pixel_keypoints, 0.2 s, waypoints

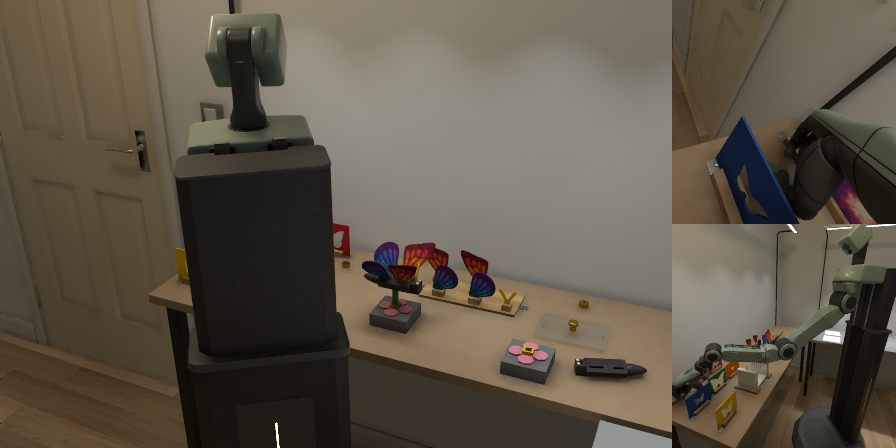R -294 55 2247, 7 89 46, -6 -45 89, 11, tips 22 35 129, 23 78 131, 8 52 90, -14 48 80. Base. Camera 1015, -4 -91 -42

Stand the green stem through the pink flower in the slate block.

R400488506405543506405536506t500500500i500500500m500500499r500500500 B500500500
